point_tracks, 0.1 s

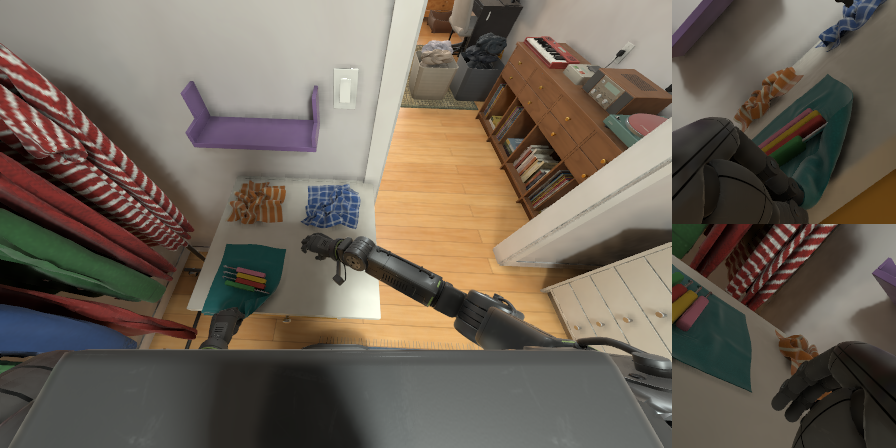R -78 96 720, -31 37 88, -83 -56 -6, 30, tips 13 18 104, 18 61 105, 3 61 105, -11 61 103, -23 62 91. L -281 275 659, -1 21 98, 2 98 -21, 0, tips 13 -32 106, 18 -41 105, 4 -41 107, -11 -38 102, -23 -40 92. Base. Head 0 57. Camera 1547, 1 -54 -84
0: (320.2, 241.8, 0.615)
1: (317.3, 257.0, 0.721)
2: (304.3, 248.4, 0.718)
3: (0.013, 0.018, 0.104)
4: (0.018, 0.061, 0.105)
5: (0.003, 0.061, 0.105)
6: (-0.011, 0.061, 0.103)
7: (-0.023, 0.062, 0.091)
10: (219.5, 326.0, 0.542)
11: (239.2, 320.0, 0.657)
12: (239.7, 312.7, 0.661)
13: (0.013, -0.032, 0.106)
14: (0.018, -0.041, 0.105)
15: (0.004, -0.041, 0.107)
16: (-0.011, -0.038, 0.102)
17: (-0.023, -0.040, 0.092)
base: (0.000, 0.000, 0.000)
head: (0.001, 1.000)

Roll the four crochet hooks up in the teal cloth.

0: (320.2, 241.8, 0.615)
1: (317.4, 257.0, 0.721)
2: (304.3, 248.3, 0.718)
3: (0.013, 0.018, 0.105)
7: (-0.023, 0.063, 0.091)
10: (219.4, 326.3, 0.542)
11: (239.1, 320.2, 0.657)
12: (239.6, 313.0, 0.661)
13: (0.014, -0.035, 0.104)
14: (0.018, -0.047, 0.106)
15: (0.003, -0.047, 0.106)
16: (-0.012, -0.048, 0.103)
17: (-0.025, -0.048, 0.093)
